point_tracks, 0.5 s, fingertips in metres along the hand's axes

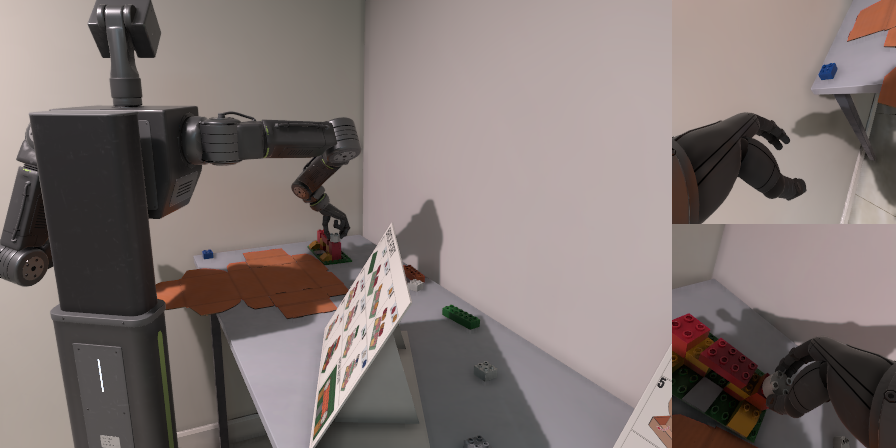R -3 37 1654, 1 96 28, 96 -9 28, 26, tips 13 18 104, 20 57 105, 6 57 105, -8 36 47, -18 35 43. L -611 80 1576, 0 96 27, -16 27 -95, 49, tips 13 -8 104, 20 -70 106, 5 -70 105, -8 -34 55, -18 -33 50. Base. Camera 570, 0 -96 -27
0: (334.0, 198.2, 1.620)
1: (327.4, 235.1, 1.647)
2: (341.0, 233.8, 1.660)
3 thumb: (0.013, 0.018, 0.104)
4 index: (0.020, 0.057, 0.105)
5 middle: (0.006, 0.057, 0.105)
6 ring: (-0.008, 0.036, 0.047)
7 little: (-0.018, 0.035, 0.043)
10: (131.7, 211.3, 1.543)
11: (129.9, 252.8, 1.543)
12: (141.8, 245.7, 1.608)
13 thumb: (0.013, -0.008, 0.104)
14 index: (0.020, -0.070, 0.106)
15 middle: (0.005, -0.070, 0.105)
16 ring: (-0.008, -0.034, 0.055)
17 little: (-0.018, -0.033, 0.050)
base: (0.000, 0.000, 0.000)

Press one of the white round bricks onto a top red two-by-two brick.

0: (334.0, 194.0, 1.616)
1: (325.9, 231.2, 1.642)
2: (342.5, 229.6, 1.657)
3 thumb: (0.013, 0.013, 0.105)
4 index: (0.020, 0.062, 0.105)
5 middle: (0.006, 0.063, 0.105)
7 little: (-0.018, 0.034, 0.043)
10: (131.8, 211.3, 1.543)
11: (130.0, 252.8, 1.543)
12: (142.0, 245.7, 1.609)
13 thumb: (0.013, -0.009, 0.104)
15 middle: (0.006, -0.070, 0.105)
